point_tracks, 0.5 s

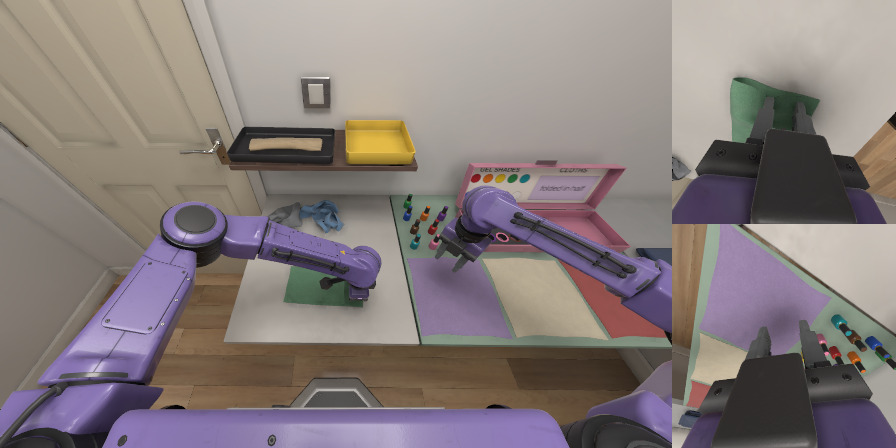R 310 99 616, 0 65 76, -64 -58 49, 43. L 60 207 689, 0 53 85, 0 85 -53, 29. Base. Head 0 50. Camera 678, 0 -64 -77
0: (467.3, 232.3, 0.524)
1: (458.1, 266.9, 0.600)
2: (437.8, 251.8, 0.631)
10: (357.7, 277.6, 0.587)
11: (354.7, 298.4, 0.676)
12: (354.0, 282.3, 0.702)
base: (0.000, 0.000, 0.000)
head: (-0.001, 0.872)

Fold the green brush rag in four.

0: (467.4, 232.2, 0.525)
1: (458.1, 266.8, 0.601)
2: (437.8, 251.7, 0.632)
10: (358.2, 282.2, 0.581)
11: (354.9, 299.9, 0.677)
12: (354.0, 277.0, 0.704)
